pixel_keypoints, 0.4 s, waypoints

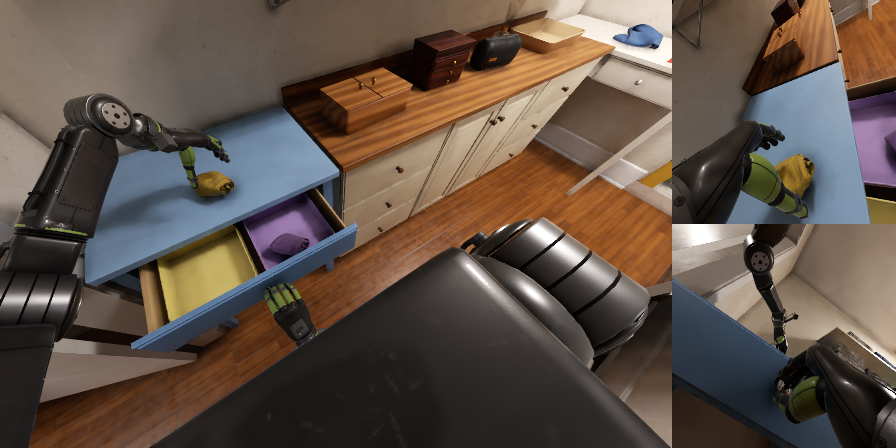R -173 187 601, -60 -55 58, -13 -65 -75, 3, tips 16 36 123, 23 56 125, 5 50 123, -12 52 122, -28 54 109. L -325 -139 578, 0 55 84, -44 75 -49, 94, tips 15 8 124, 21 -101 125, 4 -101 125, -13 -102 122, -28 -101 104. Base. Camera 641, 0 -54 -84

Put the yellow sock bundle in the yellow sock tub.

R457659492436605487434601497t503529486i497483493m500496498r500500500l500500500 L339348506351431509380394502t500500500i500500500m500500500r500500500l500500500 B500500500
